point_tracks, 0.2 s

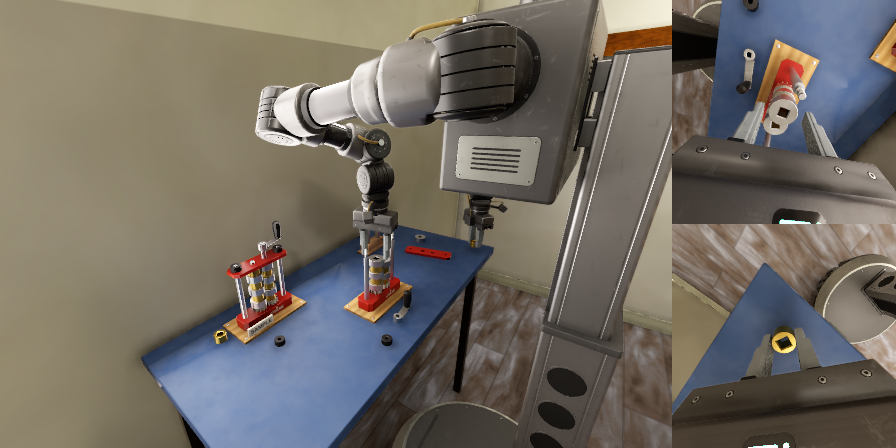R 528 69 1171, 4 93 37, 22 35 -91, 30. L 109 78 851, 5 93 37, -85 -16 50, 54. Base. Camera 553, -5 -93 -37
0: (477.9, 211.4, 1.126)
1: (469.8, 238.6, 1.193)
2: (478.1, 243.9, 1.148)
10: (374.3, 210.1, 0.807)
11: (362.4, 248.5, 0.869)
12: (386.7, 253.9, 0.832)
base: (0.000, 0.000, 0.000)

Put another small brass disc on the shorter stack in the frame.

0: (473.3, 208.0, 1.087)
1: (465.8, 236.9, 1.148)
2: (473.1, 241.1, 1.113)
10: (364.9, 206.8, 0.773)
11: (353.2, 247.0, 0.836)
12: (378.2, 252.5, 0.799)
